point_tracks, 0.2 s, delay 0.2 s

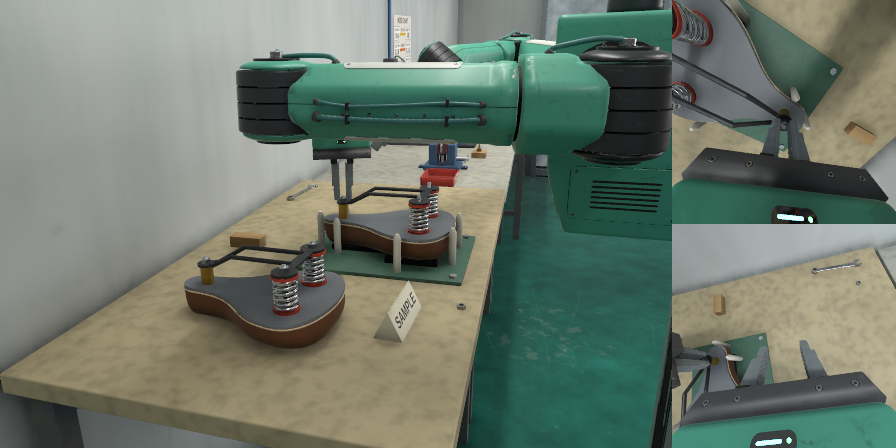R 99 -182 1280, -55 70 46, 36 -30 88, 46. L 14 -61 1144, 3 95 31, -100 3 0, 12. Base. Camera 414, -3 -95 -31
0: (412.7, 97.8, 1.225)
1: (375.4, 143.7, 1.251)
2: (384.0, 138.6, 1.309)
10: (340.1, 131.7, 1.107)
11: (333.9, 192.4, 1.144)
12: (350.0, 191.9, 1.144)
base: (0.000, 0.000, 0.000)

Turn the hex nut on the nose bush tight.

0: (412.6, 97.8, 1.224)
1: (375.3, 143.7, 1.250)
2: (384.0, 138.5, 1.309)
10: (340.0, 131.6, 1.106)
11: (330.1, 192.6, 1.143)
12: (353.7, 191.7, 1.143)
